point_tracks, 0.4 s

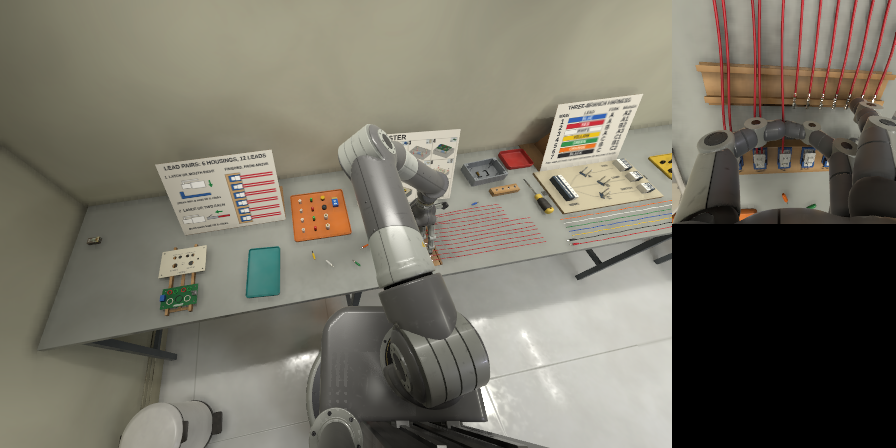R 321 32 1107, 3 59 81, 19 79 -58, 0, tips 0 -9 158, 30 94 176, 0 7 161, -30 105 172. Base. Camera 986, 0 -53 -85
0: (419.9, 212.5, 1.010)
1: (412.6, 228.8, 1.112)
2: (414.3, 232.7, 1.101)
3: (0.000, -0.009, 0.158)
4: (0.030, 0.094, 0.176)
5: (0.000, 0.007, 0.161)
6: (-0.030, 0.105, 0.172)
base: (0.000, 0.000, 0.000)

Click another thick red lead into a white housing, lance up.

0: (419.4, 212.4, 1.009)
1: (412.1, 228.6, 1.112)
2: (413.9, 232.6, 1.100)
3: (0.000, -0.007, 0.155)
4: (0.030, 0.112, 0.167)
5: (0.000, 0.001, 0.155)
6: (-0.030, 0.116, 0.165)
